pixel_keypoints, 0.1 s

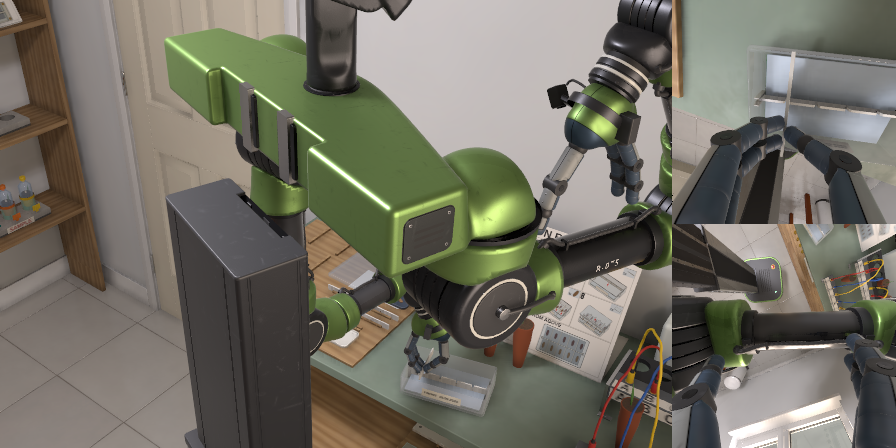R 299 -23 936, 0 85 53, 85 -28 45, 126, tips 0 -75 146, 12 74 147, -12 74 147. L 198 319 1751, -11 87 49, 92 27 -28, 0, tips 0 8 145, 12 -7 146, -12 -8 146. Base. Camera 2128, 0 -84 -54

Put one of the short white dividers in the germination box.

R763334500 L593656499591719503580714504t500494498i500505498m500504498 B500500500
